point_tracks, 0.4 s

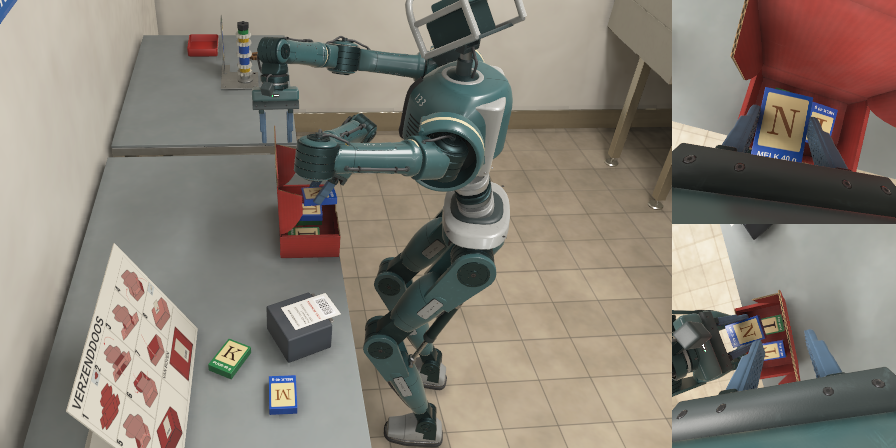R -145 -213 1685, 1 94 35, -99 4 -9, 50. L -50 -83 1775, -54 72 43, -18 -60 78, 57. Base. Camera 1985, 4 -79 -61
0: (274.2, 87.3, 1.643)
1: (290.3, 136.0, 1.688)
2: (261.6, 136.9, 1.682)
10: (341.0, 155.6, 1.723)
11: (313.6, 182.9, 1.805)
12: (318.2, 199.6, 1.744)
base: (0.000, 0.000, 0.000)

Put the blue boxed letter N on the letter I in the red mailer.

0: (274.2, 87.3, 1.643)
1: (290.4, 136.0, 1.688)
2: (261.6, 136.9, 1.682)
10: (333.2, 187.1, 1.770)
11: (308.0, 211.3, 1.855)
12: (309.7, 228.2, 1.796)
